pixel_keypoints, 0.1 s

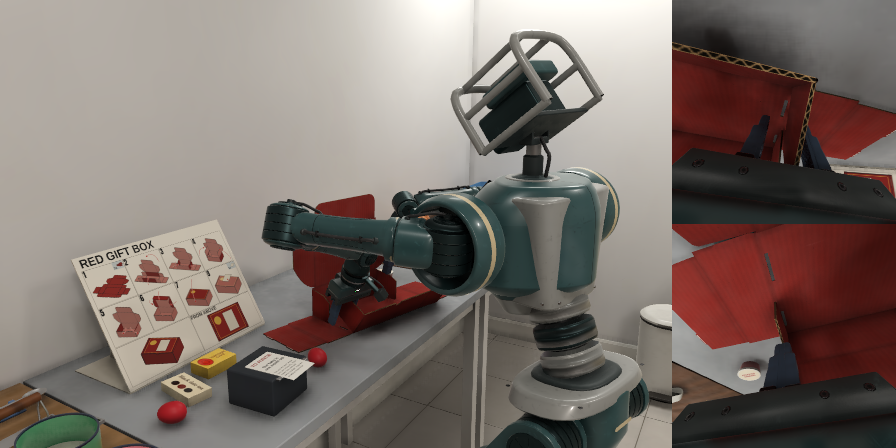R 146 129 1704, -19 86 47, -77 16 -62, 0. L 10 235 1509, -25 83 51, -76 16 -63, 40. Base. Camera 1390, -2 -97 -23

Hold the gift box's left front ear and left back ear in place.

R559517503552569503547572503 L512585506492644506510634506
